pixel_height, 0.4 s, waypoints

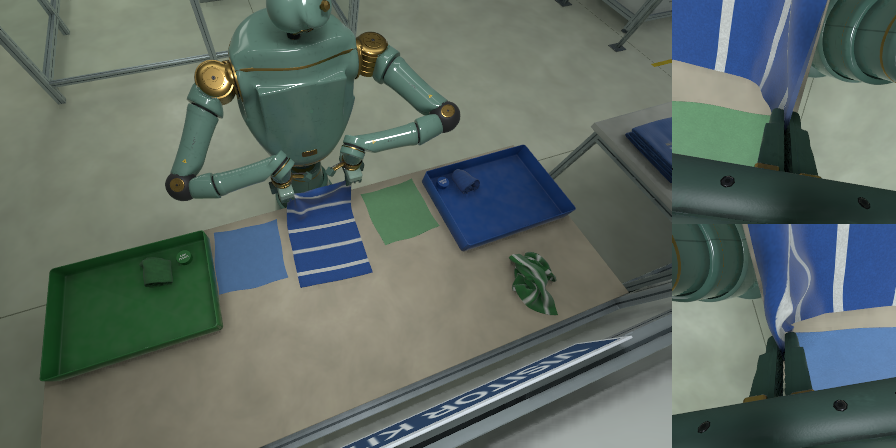R -147 957 594, -2 100 6, 36 7 -93, 4. L 83 942 664, -2 100 8, -31 -8 95, 3. Base. Camera 1094, 4 89 46, 100 -4 0

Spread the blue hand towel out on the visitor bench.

R285202099509498502499 L346186125506502503501
